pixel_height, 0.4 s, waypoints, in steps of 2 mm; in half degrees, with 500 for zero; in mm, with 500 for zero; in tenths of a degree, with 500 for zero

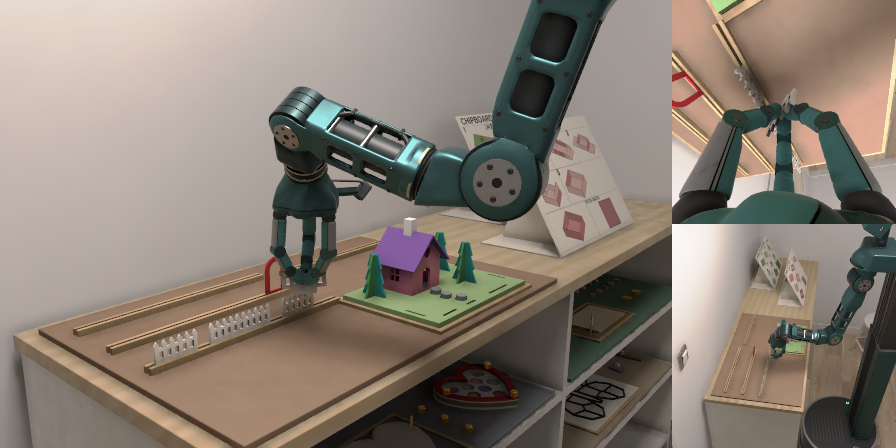R -48 295 931, -4 100 2, -8 2 -100, 1, tips 0 -11 153, 6 4 152, -6 4 151. Base. Camera 1193, 0 23 97, 100 1 0

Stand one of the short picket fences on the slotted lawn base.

R381273445499553495506t500518490i481490486m518490488 B500500500
